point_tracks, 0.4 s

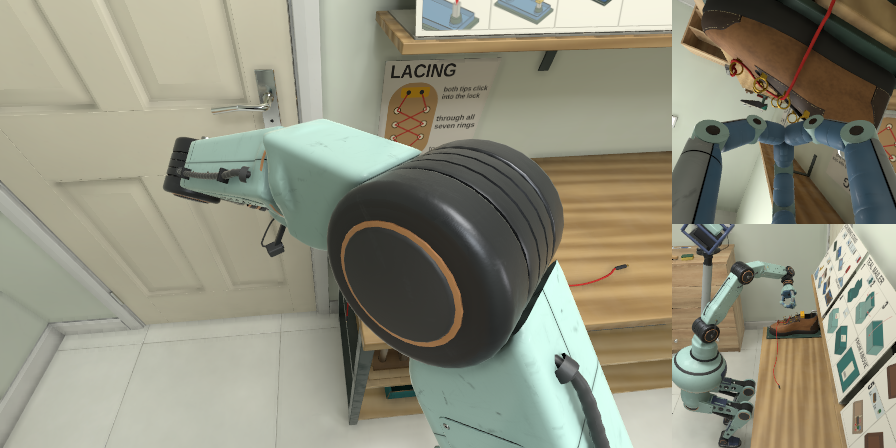R 34 -12 509, 88 23 42, -8 -78 61, 0, tips 0 -7 134, 6 5 133, -7 4 134. Base. Head -5 46. Camera 1305, 0 -70 -72
0: (288.6, 197.2, 0.459)
1: (355.4, 220.8, 0.503)
2: (354.0, 211.8, 0.516)
3: (0.000, -0.007, 0.134)
4: (0.006, 0.005, 0.133)
5: (-0.007, 0.004, 0.134)
base: (0.000, 0.000, 0.000)
head: (-0.082, 0.799)

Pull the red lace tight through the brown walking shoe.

0: (288.8, 197.3, 0.459)
1: (356.2, 224.9, 0.498)
2: (353.4, 208.0, 0.521)
3: (0.000, -0.017, 0.132)
4: (0.014, 0.009, 0.133)
5: (-0.014, 0.008, 0.133)
head: (-0.085, 0.799)
